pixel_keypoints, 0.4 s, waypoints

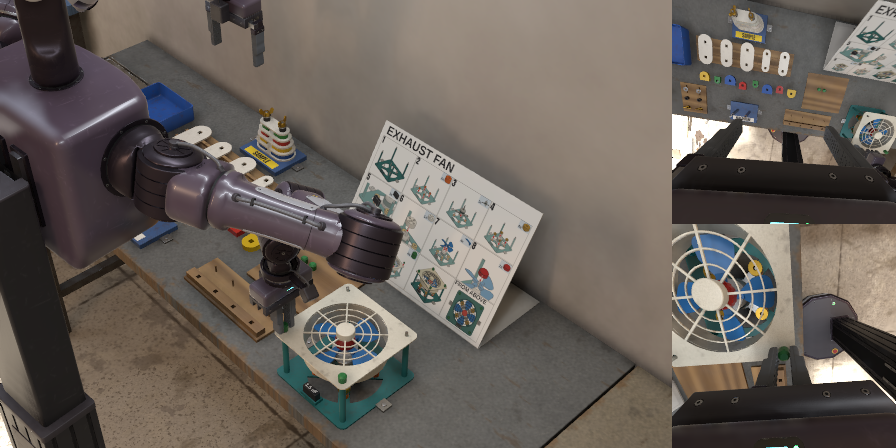R -96 183 1805, 1 76 65, -74 44 -51, 15. L -193 -342 1912, 1 76 65, 73 44 -52, 110. Base. Camera 1452, -1 -76 -65

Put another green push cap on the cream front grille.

R444579501451644499443652503 L396155500424255500379221500 B499500500
